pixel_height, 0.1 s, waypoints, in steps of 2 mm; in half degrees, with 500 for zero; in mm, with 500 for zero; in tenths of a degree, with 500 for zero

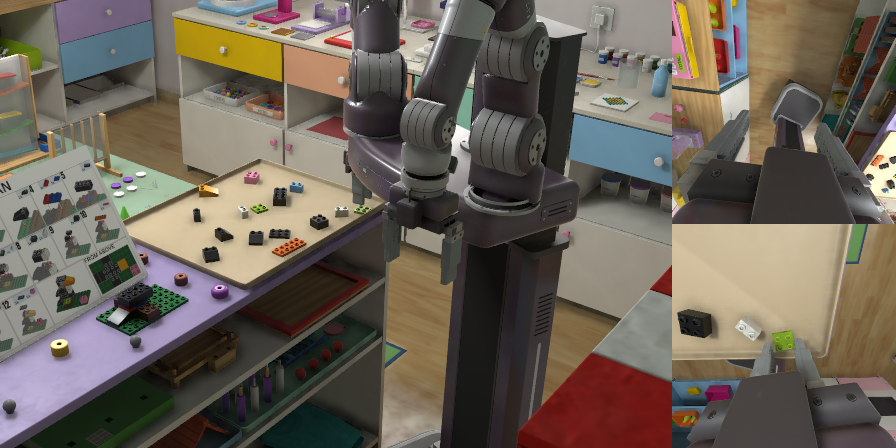R 76 972 2056, 0 100 -1, 47 1 89, 30. L 136 702 1250, 0 100 0, -76 0 65, 94. Base. Camera 1777, 1 45 89, 100 -1 0

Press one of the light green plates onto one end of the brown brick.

R362203392499500500500 L419262538500501500500 B500500500
